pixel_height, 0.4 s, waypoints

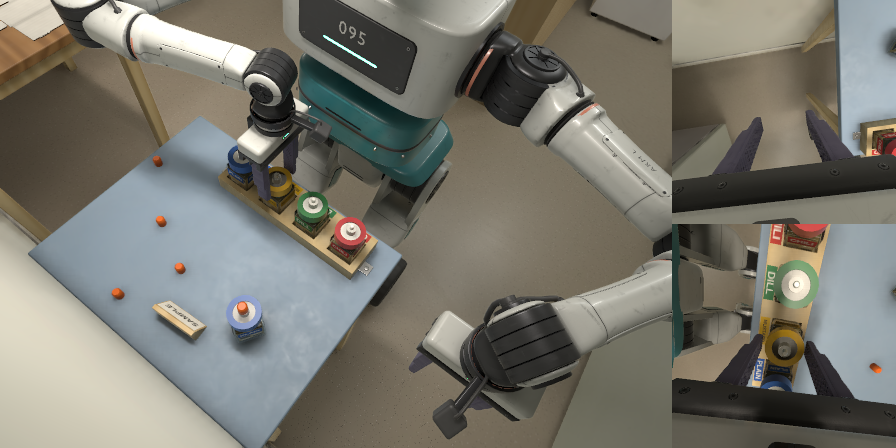R -53 697 457, 0 100 0, -58 0 -82, 67. L 204 622 82, 0 100 0, -80 0 60, 68. Base. Camera 800, 8 88 46, 100 -9 0

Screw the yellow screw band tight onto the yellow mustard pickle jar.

R276179103500498500479 L440380179500500500500 B500500500
